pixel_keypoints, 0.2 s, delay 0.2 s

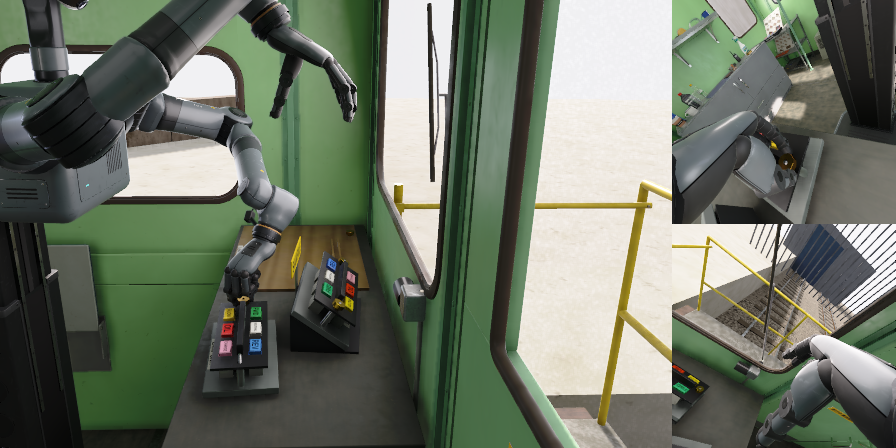R -39 -184 938, -1 95 31, 100 3 -5, 96, tips 17 -13 122, 29 106 123, 6 107 125, -18 107 121. L -205 165 1274, -2 95 32, 58 -25 78, 9, tips 16 -28 123, 25 -62 124, 6 -44 69, -13 -41 61. Base. Camera 639, 1 -95 -31

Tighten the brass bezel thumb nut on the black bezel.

R475216499440331499510333499 L405535498411608495403613502t504471489i498525489m500500496r500499496 B500500500
